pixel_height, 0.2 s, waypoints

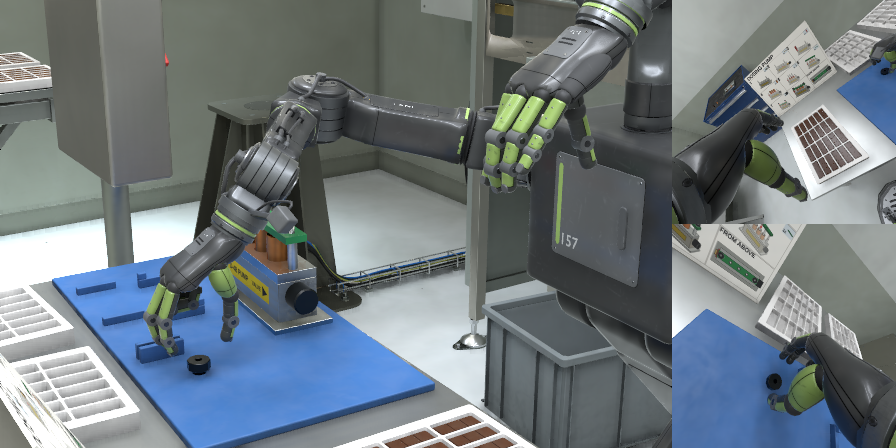R -179 561 1223, 0 100 0, -92 0 -40, 57, tips 15 11 124, 23 83 125, 7 82 125, -10 40 66, -21 39 60. L 196 282 1003, 0 100 0, 87 0 49, 96, tips 15 12 123, 21 -106 124, 4 -106 125, -13 -107 122, -28 -104 102. Base. Camera 625, 0 32 95, 100 1 0

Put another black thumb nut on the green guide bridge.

R197336064500500500501t500500500m500500500r500500500l500500500 L540165343
